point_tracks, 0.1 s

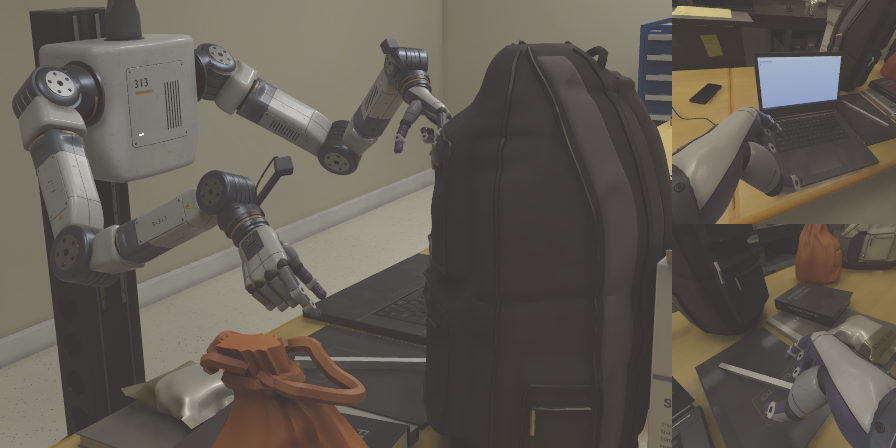R -29 112 1436, 69 71 14, -8 26 -96, 45, tips 15 5 124, 15 88 125, 6 43 74, -10 40 65, -21 39 59. L 152 -141 1862, -35 88 -32, -82 -12 56, 39, tips 16 -9 125, 15 -84 125, 6 -44 74, -10 -41 66, -21 -40 60. Base. Camera 1343, -3 -96 -26
0: (256.6, 241.6, 1.420)
1: (317.1, 293.0, 1.468)
2: (312.8, 308.1, 1.405)
3: (0.015, 0.005, 0.124)
4: (0.015, 0.088, 0.125)
5: (0.006, 0.043, 0.074)
6: (-0.010, 0.040, 0.065)
7: (-0.021, 0.039, 0.059)
10: (436.4, 93.6, 1.900)
11: (402.6, 146.3, 1.879)
12: (430.1, 148.9, 1.846)
13: (0.016, -0.009, 0.125)
14: (0.015, -0.084, 0.125)
15: (0.006, -0.044, 0.074)
16: (-0.010, -0.041, 0.066)
17: (-0.021, -0.040, 0.060)
base: (0.000, 0.000, 0.000)

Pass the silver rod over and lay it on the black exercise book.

0: (238.0, 223.2, 1.438)
1: (299.0, 273.7, 1.486)
2: (294.2, 287.9, 1.423)
5: (0.006, 0.043, 0.073)
6: (-0.010, 0.041, 0.066)
10: (436.3, 93.7, 1.900)
11: (402.6, 146.3, 1.879)
12: (430.1, 148.9, 1.846)
13: (0.016, -0.009, 0.124)
14: (0.015, -0.085, 0.125)
15: (0.006, -0.043, 0.074)
16: (-0.010, -0.040, 0.066)
